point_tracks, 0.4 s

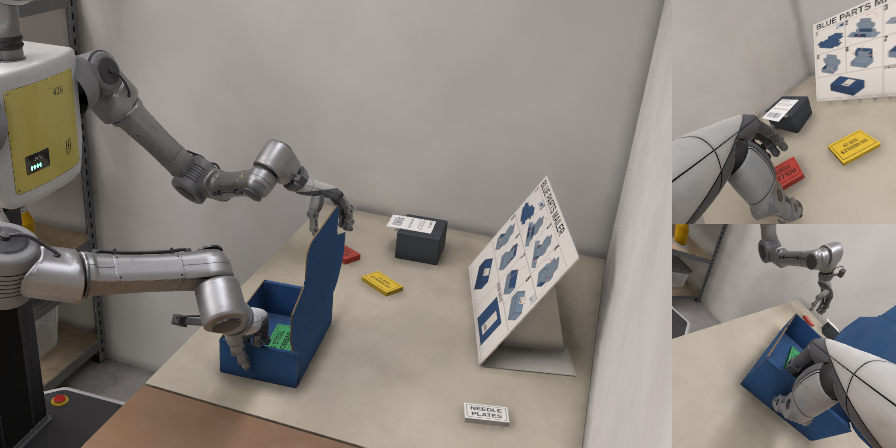R -167 258 1488, 6 87 49, 23 -49 84, 4, tips 17 40 134, 24 60 134, 6 60 134, -11 47 60. L -8 16 1899, 17 95 27, -81 29 -51, 71, tips 11 -7 134, 25 -95 135, 6 -95 135, -11 -95 131. Base. Camera 1696, 5 -90 -43
0: (239.7, 307.4, 1.429)
1: (245.2, 362.8, 1.478)
2: (249.3, 354.7, 1.498)
3: (0.017, 0.040, 0.134)
4: (0.024, 0.060, 0.134)
5: (0.006, 0.060, 0.134)
6: (-0.011, 0.047, 0.060)
10: (323.0, 181.9, 1.867)
11: (316.3, 235.1, 1.876)
12: (346.7, 224.0, 1.923)
13: (0.011, -0.007, 0.134)
14: (0.025, -0.095, 0.135)
15: (0.006, -0.095, 0.135)
16: (-0.011, -0.095, 0.131)
base: (0.000, 0.000, 0.000)

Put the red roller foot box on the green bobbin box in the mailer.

0: (240.0, 308.4, 1.430)
1: (245.5, 362.9, 1.481)
2: (249.0, 356.1, 1.498)
3: (0.024, 0.063, 0.123)
4: (0.022, 0.049, 0.129)
5: (0.005, 0.048, 0.127)
10: (336.2, 181.4, 1.911)
11: (329.8, 233.5, 1.916)
12: (357.0, 222.5, 1.971)
13: (0.012, -0.007, 0.134)
16: (-0.011, -0.096, 0.131)
